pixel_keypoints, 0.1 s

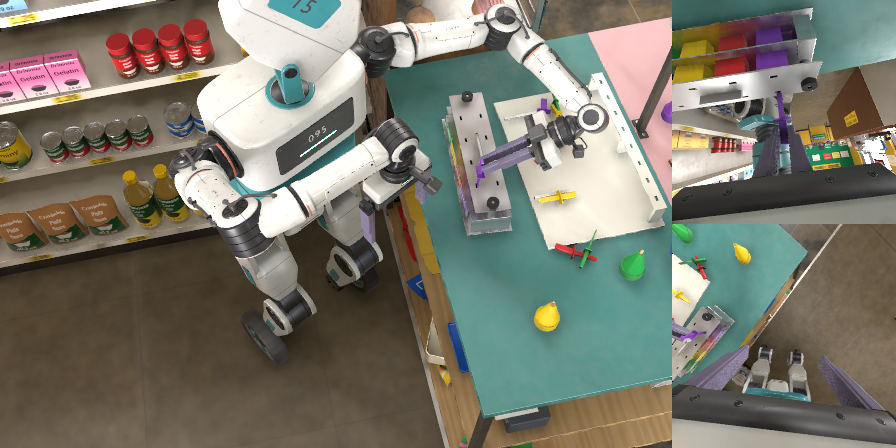R 120 -16 1579, 6 50 86, -76 58 -29, 128. L 353 -140 1833, -83 36 43, 11 85 -51, 15. Base. Camera 1728, -6 -50 -86

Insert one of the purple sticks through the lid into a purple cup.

L696379501649417502647403500 B500500500
